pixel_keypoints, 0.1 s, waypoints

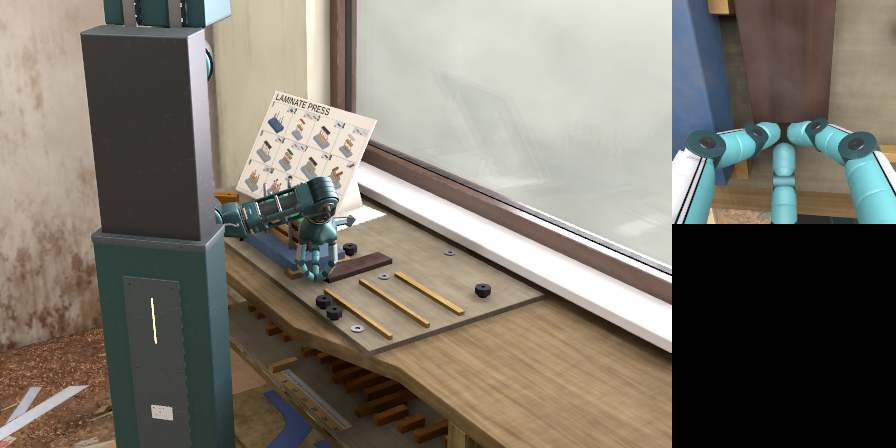R -49 117 2115, -6 91 40, 5 40 -91, 9, tips 0 -13 152, 11 6 152, -11 6 153. Base. Camera 926, 0 -93 -37

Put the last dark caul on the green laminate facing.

R489500505486564507487574504t500500501i500500499m501500499
